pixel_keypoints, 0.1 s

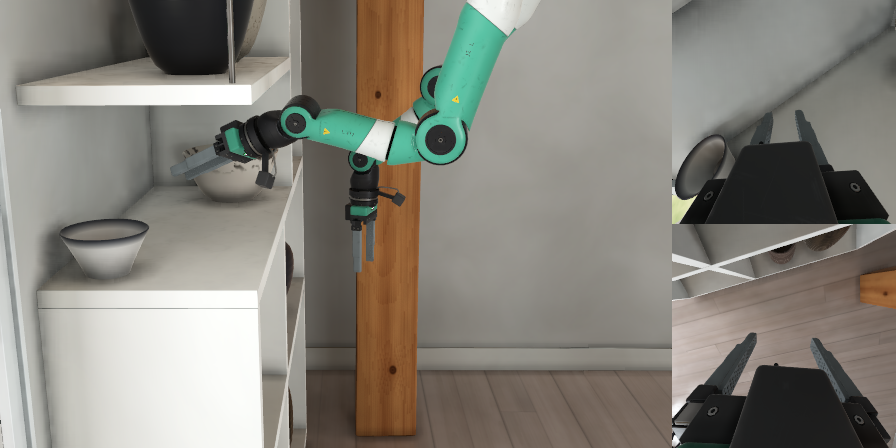R 64 86 1897, 0 97 25, 35 -23 91, 80. L -270 -94 1466, -86 35 36, 41 10 91, 32. Base. Camera 1312, 0 -97 -25

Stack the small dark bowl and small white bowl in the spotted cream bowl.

R527479500520563500533545500 L394395463342444456327434454 B500500500
